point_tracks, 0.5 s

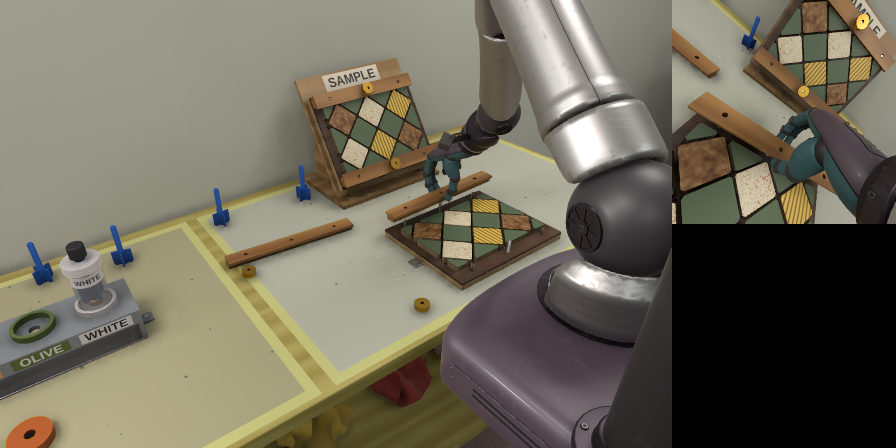R 231 -72 1106, 5 84 54, -55 -43 72, 28, tips 15 25 125, 23 68 126, 7 68 125, -10 42 56, -22 42 51. Base. Camera 610, -4 -84 -53
0: (444.4, 139.3, 1.041)
1: (448.3, 194.5, 1.089)
2: (433.0, 186.2, 1.123)
3: (0.015, 0.025, 0.125)
4: (0.023, 0.068, 0.126)
5: (0.007, 0.068, 0.125)
6: (-0.010, 0.042, 0.056)
7: (-0.022, 0.042, 0.051)
base: (0.000, 0.000, 0.000)

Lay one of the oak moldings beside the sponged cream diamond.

0: (444.3, 141.7, 1.044)
1: (445.9, 195.4, 1.096)
2: (435.2, 189.6, 1.120)
3: (0.016, 0.038, 0.122)
4: (0.023, 0.062, 0.124)
5: (0.006, 0.062, 0.123)
6: (-0.010, 0.042, 0.057)
7: (-0.021, 0.041, 0.052)
